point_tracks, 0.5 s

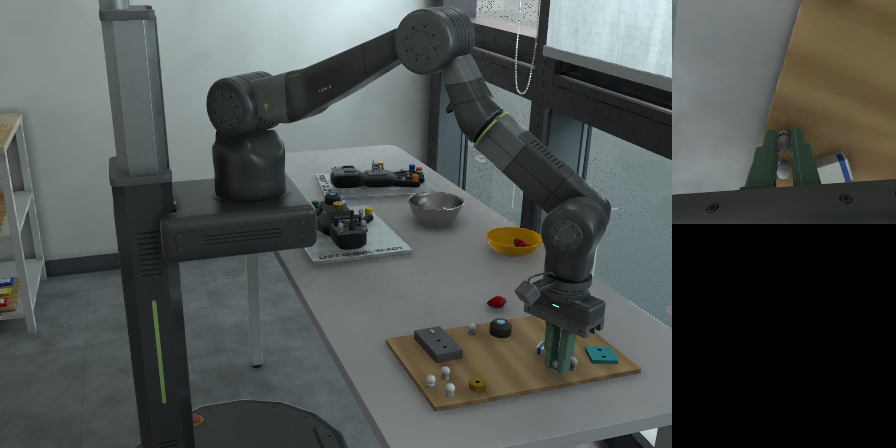R 345 215 1128, 1 93 35, -62 -27 73, 12. Base. Camera 637, 0 -94 -35
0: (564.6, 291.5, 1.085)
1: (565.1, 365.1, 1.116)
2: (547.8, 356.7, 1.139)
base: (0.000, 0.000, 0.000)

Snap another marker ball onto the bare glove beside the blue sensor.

0: (536.9, 238.1, 1.174)
1: (535.1, 306.5, 1.209)
2: (525.6, 302.2, 1.224)
